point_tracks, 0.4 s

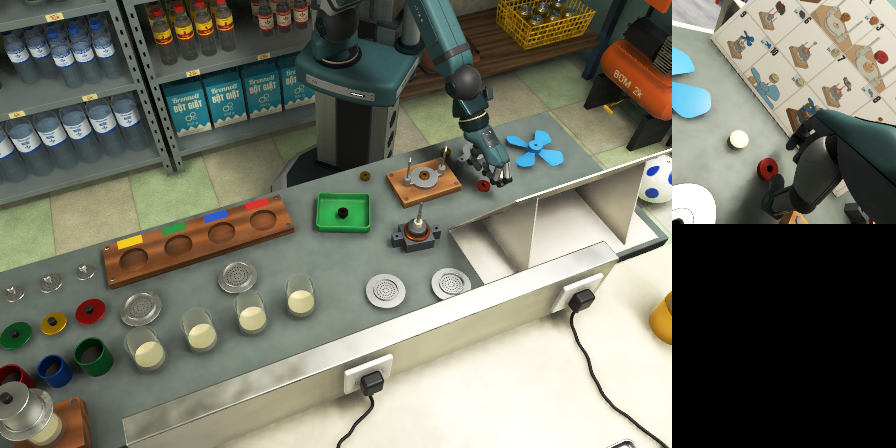R 349 -107 1292, 0 62 78, 58 64 -51, 25, tips 16 19 106, 16 74 107, 6 43 74. Base. Camera 1784, 0 -62 -79
0: (496.4, 139.1, 1.198)
1: (478.0, 171.5, 1.303)
2: (491.7, 183.0, 1.281)
3: (0.016, 0.019, 0.106)
4: (0.016, 0.074, 0.107)
5: (0.006, 0.043, 0.074)
base: (0.000, 0.000, 0.000)

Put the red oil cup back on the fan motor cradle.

0: (492.5, 151.4, 1.226)
1: (474.7, 182.0, 1.332)
2: (488.2, 193.5, 1.309)
3: (0.016, 0.020, 0.106)
5: (0.006, 0.044, 0.074)
